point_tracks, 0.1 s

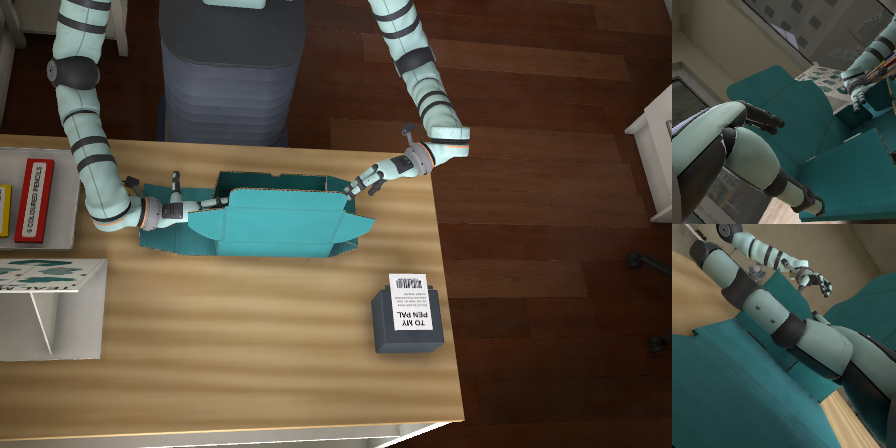R -265 -2 1317, 39 35 85, 92 -21 -34, 81, tips 103 9 31, 33 125 73, 12 130 84. L 48 -62 1248, -67 59 44, 51 -6 86, 81, tips 12 10 103, 18 -88 104, 3 -90 105. Base. Camera 1221, 19 -41 -89
0: (171.0, 200.1, 1.215)
1: (186.0, 227.2, 1.334)
2: (227.5, 216.9, 1.300)
3: (0.103, 0.009, 0.031)
4: (0.033, 0.125, 0.073)
5: (0.012, 0.130, 0.084)
10: (403.6, 151.7, 1.195)
11: (371.2, 190.7, 1.291)
12: (346.8, 191.8, 1.204)
13: (0.012, 0.010, 0.103)
14: (0.018, -0.088, 0.104)
15: (0.003, -0.090, 0.105)
base: (0.000, 0.000, 0.000)

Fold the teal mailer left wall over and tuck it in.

0: (171.6, 200.7, 1.219)
1: (186.1, 227.5, 1.338)
2: (227.7, 217.5, 1.305)
4: (0.020, 0.122, 0.080)
5: (-0.002, 0.135, 0.076)
10: (403.7, 152.0, 1.195)
11: (371.2, 191.0, 1.291)
12: (346.8, 192.1, 1.205)
13: (0.013, 0.011, 0.103)
14: (0.018, -0.089, 0.104)
